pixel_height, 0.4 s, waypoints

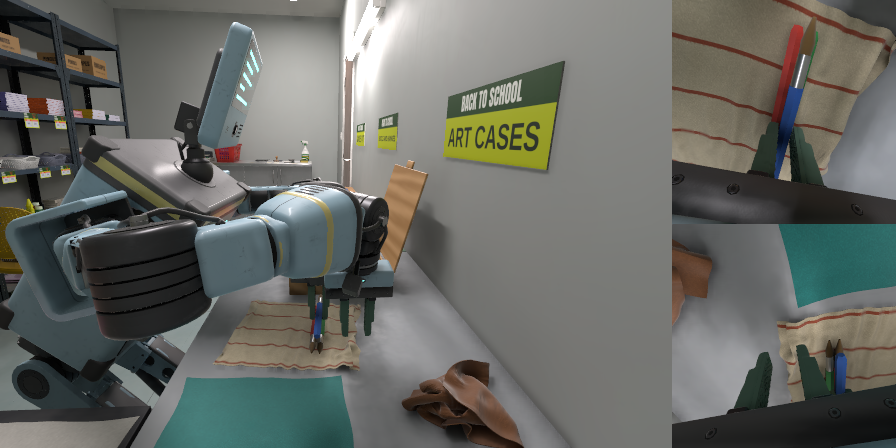R 41 321 556, 1 99 11, -100 2 -7, 29. L -30 350 663, 0 100 -3, 100 0 0, 15. Base. Camera 398, 0 23 97, 100 -2 0

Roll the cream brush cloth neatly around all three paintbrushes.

L317316038500499500495 B500500500
